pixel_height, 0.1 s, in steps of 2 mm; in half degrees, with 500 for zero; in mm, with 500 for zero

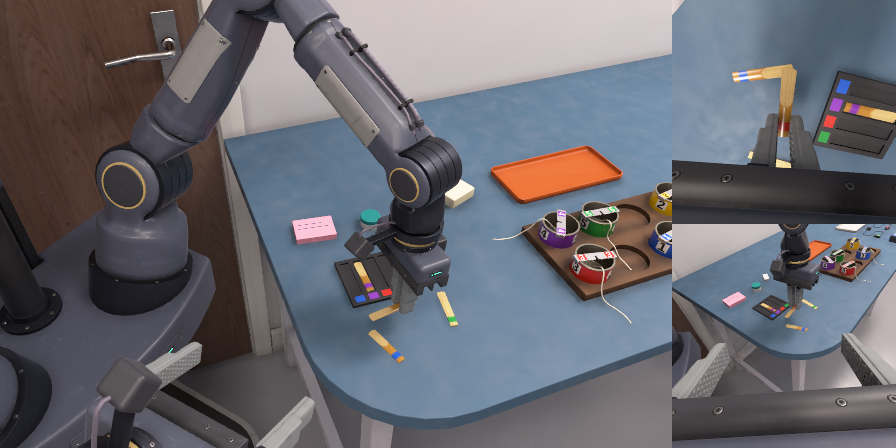R -81 431 274, 45 41 80, 88 -2 -48, 110. L 97 614 528, -3 100 -2, -44 0 90, 11. Camera 1466, 0 66 75, 100 0 0

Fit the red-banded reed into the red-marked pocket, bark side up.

R242384518 L398291427500530500497
